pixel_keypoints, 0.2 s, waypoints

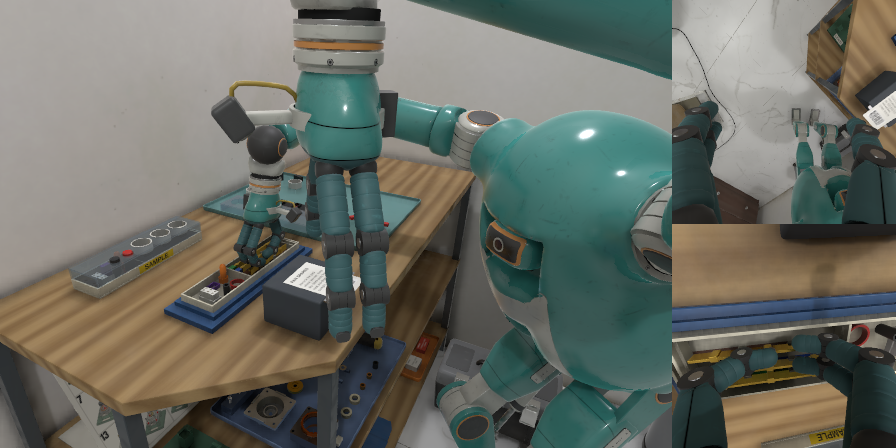R -150 76 857, -10 95 31, -46 23 -86, 13, tips 0 -15 127, 12 15 130, -12 15 130. L -3 30 345, -3 91 42, -23 -42 88, 126, tips 0 75 145, 12 -74 147, -12 -74 147. Base. Camera 462, 3 -91 -42

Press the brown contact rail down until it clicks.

R428479507431559509420569503t500499502i500499500m500499500 L498331500478499500518637500 B500500500
